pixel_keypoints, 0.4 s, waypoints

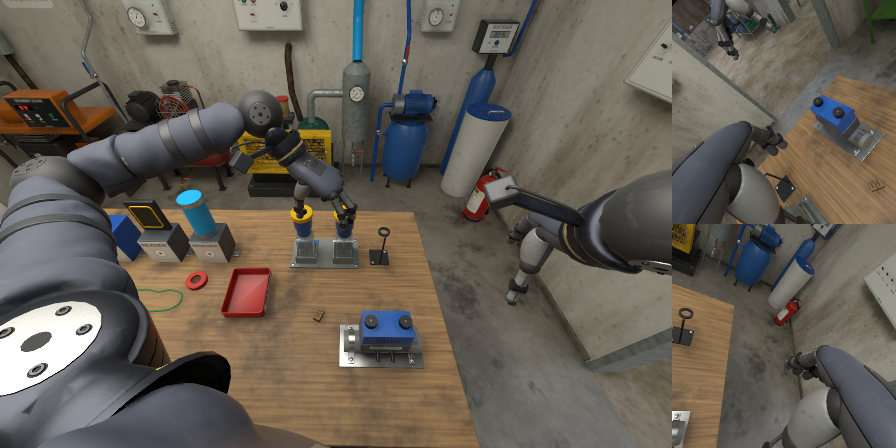R 271 62 385, 0 69 72, 47 -63 61, 96, tips 15 -12 123, 21 106 124, 4 106 125, -13 107 122, -28 104 102. L -29 -11 526, 0 70 72, -95 -22 22, 84, tips 15 3 124, 24 -97 126, 6 -96 125, -10 -40 66, -21 -39 60. Base. Camera 668, 0 -69 -72

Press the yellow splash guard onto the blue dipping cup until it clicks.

done
